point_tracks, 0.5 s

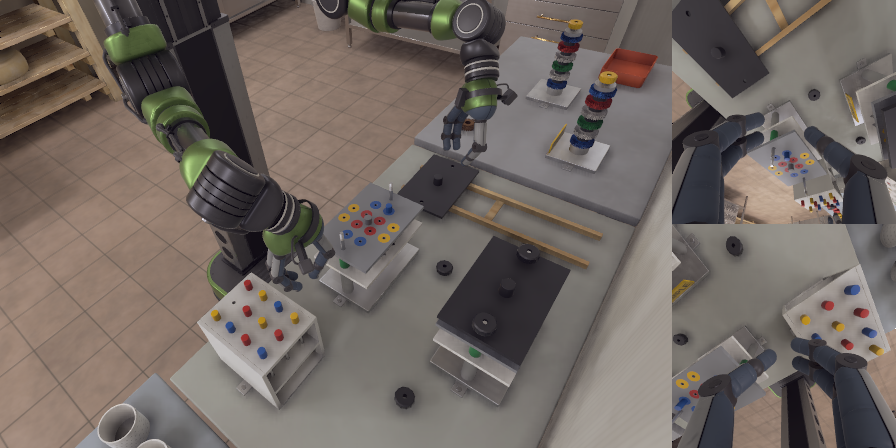R -53 85 697, 8 68 73, -92 34 -21, 16, tips 0 -17 145, 12 16 147, -12 16 147. L 251 -148 855, -11 74 66, 25 66 -71, 43, tips 0 31 145, 12 -29 147, -12 -29 146. Base. Camera 800, -9 -68 -73
0: (291.8, 225.7, 0.609)
1: (312.9, 270.4, 0.701)
2: (292.9, 278.2, 0.693)
3: (0.000, -0.017, 0.145)
4: (0.012, 0.016, 0.147)
5: (-0.012, 0.016, 0.147)
10: (477.8, 94.6, 0.776)
11: (465.4, 158.8, 0.833)
12: (451.4, 142.0, 0.878)
13: (0.000, 0.031, 0.145)
14: (0.012, -0.029, 0.147)
15: (-0.012, -0.029, 0.146)
base: (0.000, 0.000, 0.000)

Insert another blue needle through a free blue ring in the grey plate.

0: (237.9, 296.8, 0.574)
1: (268.5, 334.1, 0.665)
2: (246.8, 342.3, 0.659)
3: (0.000, -0.016, 0.145)
5: (-0.012, 0.015, 0.147)
10: (477.8, 94.7, 0.776)
11: (465.4, 159.0, 0.833)
12: (451.3, 142.1, 0.878)
14: (0.012, -0.030, 0.147)
